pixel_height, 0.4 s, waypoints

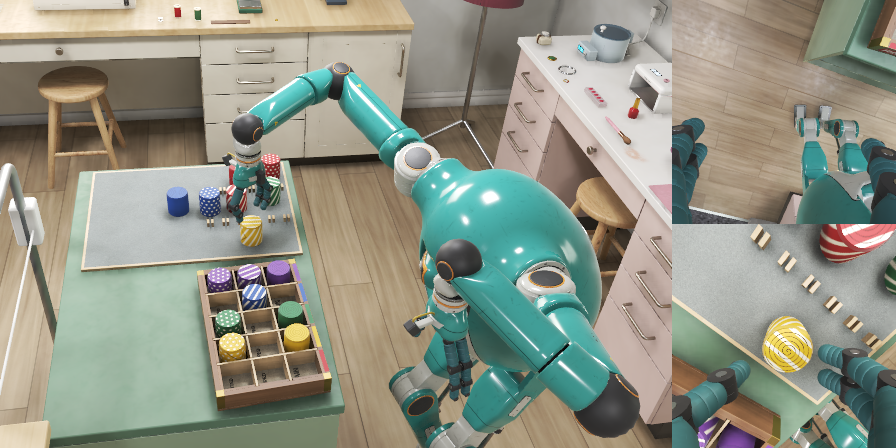R -149 1130 1436, 1 100 1, 60 -1 80, 57, tips 0 -37 146, 12 36 147, -12 36 147. L 236 995 860, 0 100 1, -43 -1 90, 126, tips 0 75 145, 12 -74 147, -12 -74 147. Base. Camera 1242, 4 63 78, 100 -6 0

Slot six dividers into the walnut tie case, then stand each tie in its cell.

R250220072500500500510t500495500i500505500m500505500 L436358247
